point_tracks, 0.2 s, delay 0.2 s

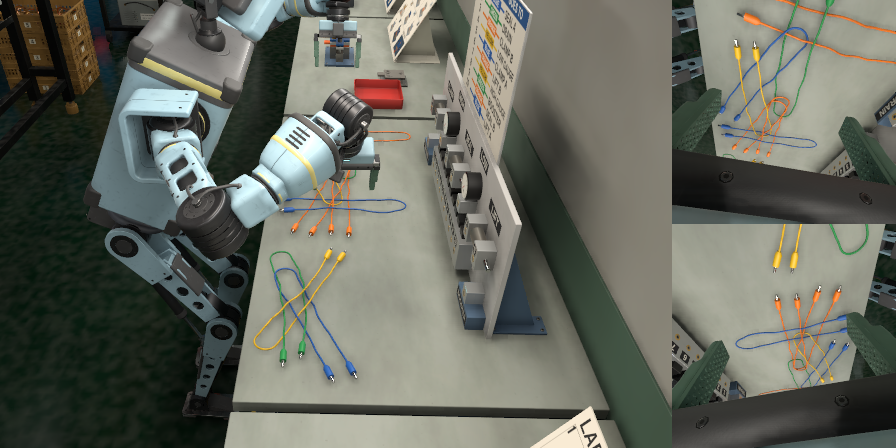R 15 -86 1226, -3 54 84, -100 0 -3, 110. L 3 -484 1753, -2 96 29, 100 2 2, 110. Base. Camera 912, 2 -80 -60
0: (344.5, 144.8, 1.125)
1: (373.1, 182.3, 1.228)
2: (311.4, 182.1, 1.224)
10: (337.1, 20.2, 1.718)
11: (357.7, 62.9, 1.754)
12: (314.5, 61.8, 1.751)
base: (0.000, 0.000, 0.000)

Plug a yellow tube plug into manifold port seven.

0: (337.8, 165.7, 1.160)
1: (358.8, 200.0, 1.261)
2: (316.9, 197.2, 1.265)
